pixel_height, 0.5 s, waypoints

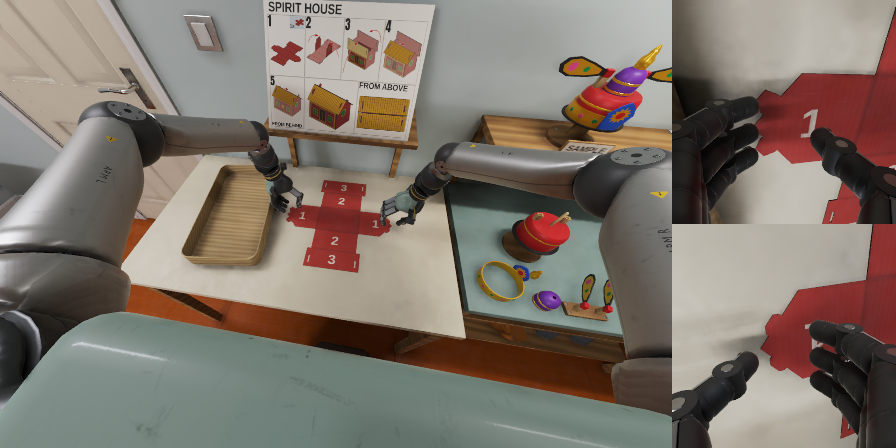R 201 650 469, -31 95 4, -94 -31 14, 39, tips 0 -29 145, 23 28 146, 0 28 147, -23 28 147. L -171 657 546, 22 97 -4, 96 -23 -15, 40, tips 0 30 145, 23 -28 147, 0 -28 147, -23 -28 147. Base. Camera 703, 0 82 57, 100 0 0

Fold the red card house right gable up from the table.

R390218043500514500501t500500500i500500500m500500500r500501500 L290205038t500500500i500500499m500500499r500500499 B500500500
